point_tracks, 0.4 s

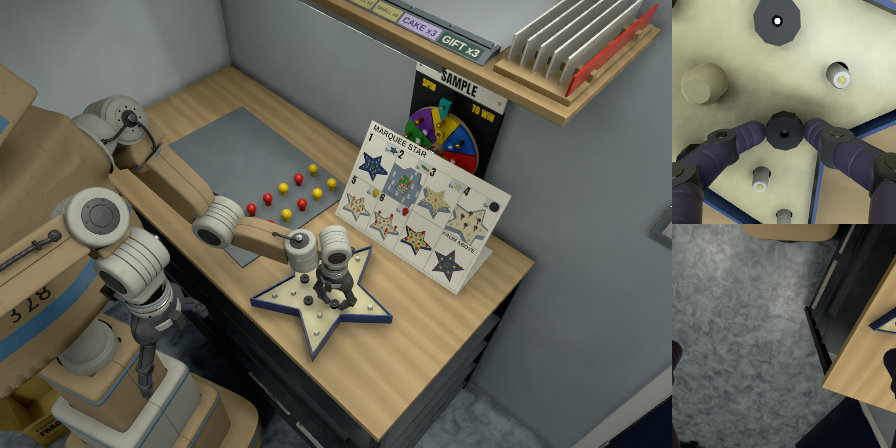R -253 197 811, -1 64 77, 41 -70 59, 126, tips 0 -74 146, 0 74 147. L -4 195 1278, -1 63 77, 89 35 -28, 23, tips 0 20 147, 0 -20 147. Base. Camera 1158, 1 -64 -77
0: (155.6, 309.2, 0.719)
1: (146.2, 388.9, 0.769)
2: (200.9, 310.7, 0.854)
3: (0.000, -0.074, 0.146)
4: (0.000, 0.074, 0.147)
10: (333.6, 274.6, 1.186)
11: (341.0, 304.8, 1.272)
12: (325.5, 297.9, 1.284)
13: (0.000, 0.020, 0.147)
14: (0.000, -0.020, 0.147)
base: (0.000, 0.000, 0.000)

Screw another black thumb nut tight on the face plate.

0: (155.4, 309.2, 0.719)
1: (146.0, 388.9, 0.769)
2: (200.8, 310.7, 0.854)
10: (333.4, 275.3, 1.188)
11: (336.5, 305.1, 1.275)
12: (329.5, 298.9, 1.286)
13: (0.000, 0.010, 0.143)
14: (0.000, -0.007, 0.143)
